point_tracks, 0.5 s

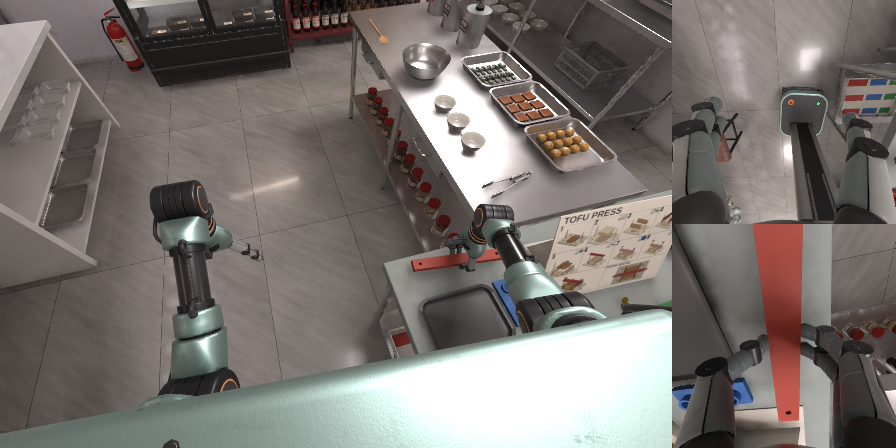R 387 109 920, 0 52 85, -14 -84 52, 28, tips 0 -22 145, 12 23 146, -12 23 147. L -259 89 689, 0 53 85, 99 -14 9, 126, tips 0 75 145, 12 -74 147, -12 -74 147. Base. Camera 1689, 0 -53 -85
0: (473.4, 239.5, 0.818)
1: (460.9, 264.7, 0.908)
2: (455.4, 250.9, 0.933)
3: (0.000, -0.022, 0.145)
4: (0.012, 0.023, 0.146)
5: (-0.012, 0.023, 0.147)
10: (205.7, 235.7, 0.587)
11: (256.2, 255.9, 0.696)
12: (192.8, 265.6, 0.682)
13: (0.000, 0.075, 0.145)
14: (0.012, -0.074, 0.147)
15: (-0.012, -0.074, 0.147)
base: (0.000, 0.000, 0.000)

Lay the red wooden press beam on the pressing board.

0: (483.7, 213.0, 0.760)
1: (467.3, 240.6, 0.854)
2: (465.1, 230.8, 0.871)
3: (0.000, 0.003, 0.134)
4: (0.012, 0.003, 0.140)
5: (-0.012, 0.001, 0.139)
10: (205.5, 235.7, 0.587)
11: (256.1, 256.0, 0.695)
12: (192.8, 265.7, 0.682)
